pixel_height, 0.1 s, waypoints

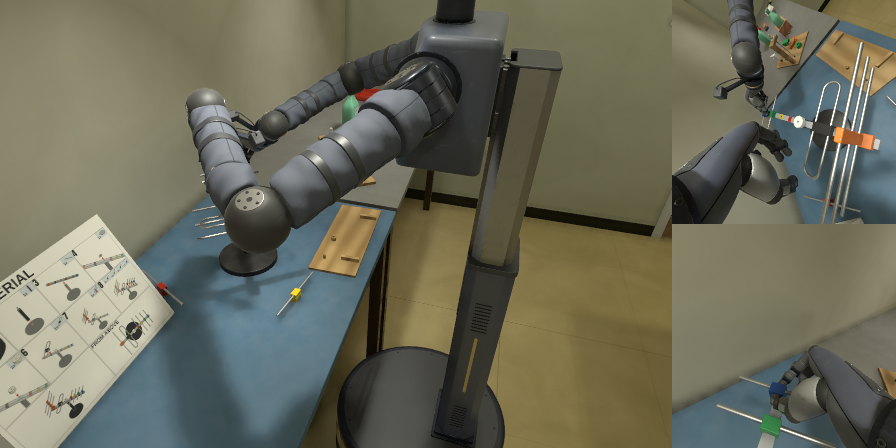R -305 606 1209, -51 85 -17, -36 -4 93, 3, tips 18 32 124, 16 57 125, 7 45 63, -10 43 56, -22 41 51. L -268 502 927, -33 94 -6, -18 -13 -97, 27, tips 15 -25 124, 24 -68 125, 6 -68 125, -10 -40 66, -22 -39 60. Camera 792, 0 55 84, 100 0 0

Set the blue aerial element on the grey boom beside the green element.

R227168184500500499497t505520493i504482493m500500500r500500500l501500501 L213183290501499501501t500500500i500500500m500499501r500500499l500500500
